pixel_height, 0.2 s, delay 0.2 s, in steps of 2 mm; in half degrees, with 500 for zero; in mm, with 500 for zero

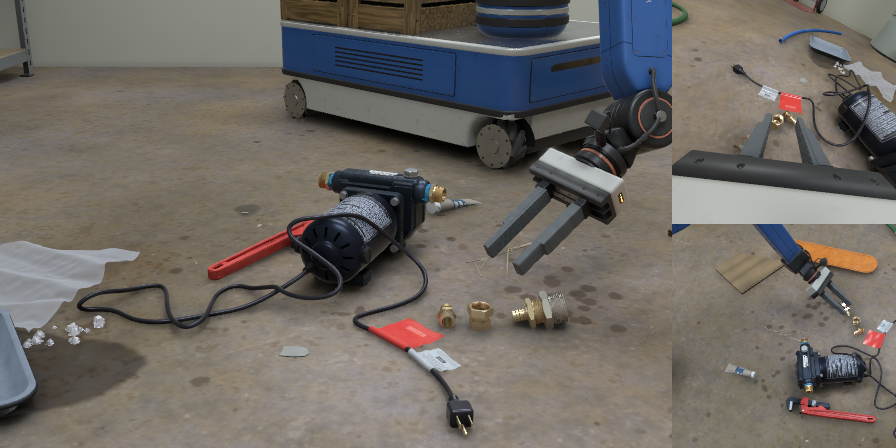R 226 420 1057, -73 56 -41, -56 -14 82, 44. Camera 511, 0 33 94, 100 1 0

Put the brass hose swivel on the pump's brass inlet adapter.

R505265039487504493500
